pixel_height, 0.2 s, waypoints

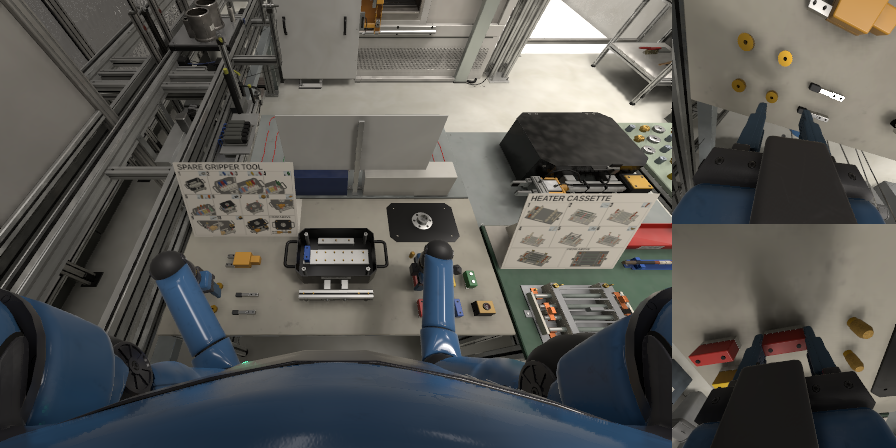R 290 880 316, 0 100 0, 0 0 100, 55. L -399 795 237, 0 100 0, 98 0 18, 48. Base. Head 0 58. Camera 906, 0 85 53, 100 0 0

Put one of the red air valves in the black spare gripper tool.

R416278032500500500487 B500500500 E500500
